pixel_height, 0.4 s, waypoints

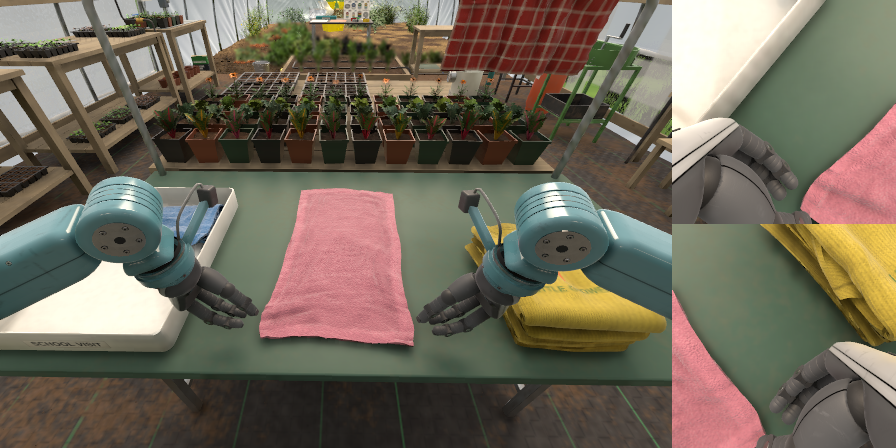R 147 392 240, -72 70 -4, 68 71 17, 22, tips 15 28 124, 21 65 125, 4 66 125. L -145 392 252, 72 70 -4, 68 -71 -18, 22, tips 15 -28 124, 21 -65 125, 4 -65 125. Base. Head 0 40. Camera 452, 0 64 77, 100 0 0

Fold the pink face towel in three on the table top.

R434313074506484491499t500500500i500500500m500500500 L240306074508517508501t500500500i500500501m500500500 B500500500
